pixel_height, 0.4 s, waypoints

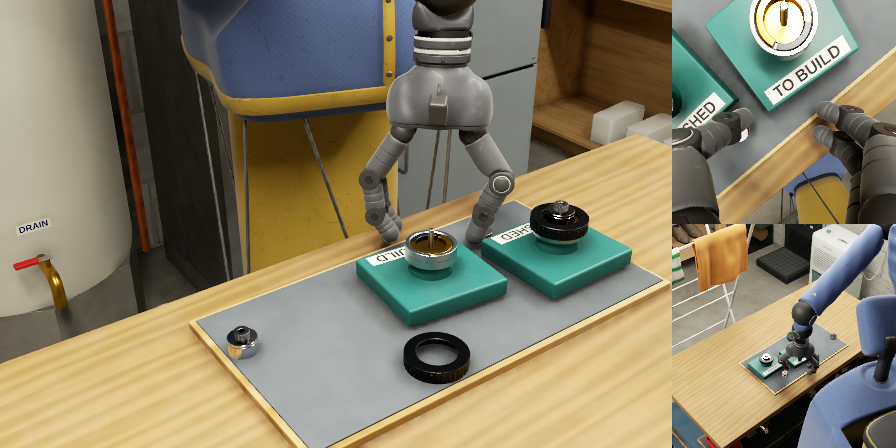R 96 458 805, -4 98 -21, -98 0 20, 70, tips 0 -47 175, 15 46 176, -15 46 176. Camera 494, -1 49 87, 100 3 0

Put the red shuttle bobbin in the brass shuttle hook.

R443211036500500500500t500500500i500500500m500499500
